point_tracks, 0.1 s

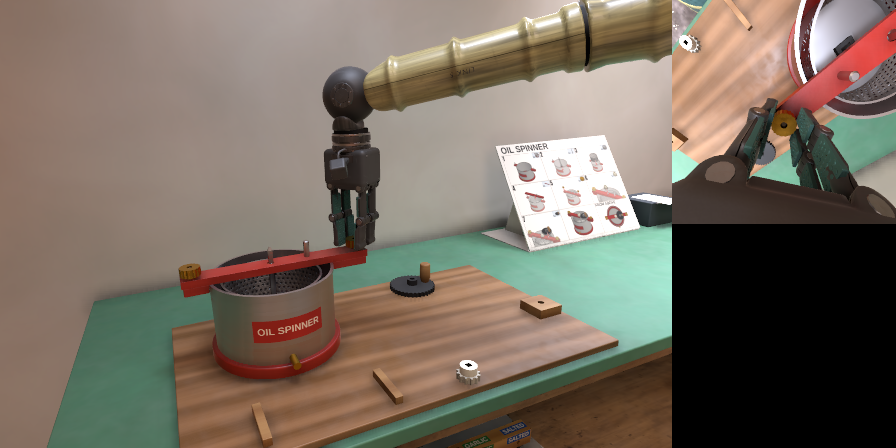R 32 17 753, 4 96 27, -81 -12 57, 29. Camera 410, -5 -96 -28
0: (351.1, 163.9, 0.721)
1: (365.3, 235.1, 0.739)
2: (341.8, 231.2, 0.767)

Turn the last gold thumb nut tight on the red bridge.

0: (351.1, 163.5, 0.721)
1: (359.9, 235.3, 0.737)
2: (348.1, 230.0, 0.770)
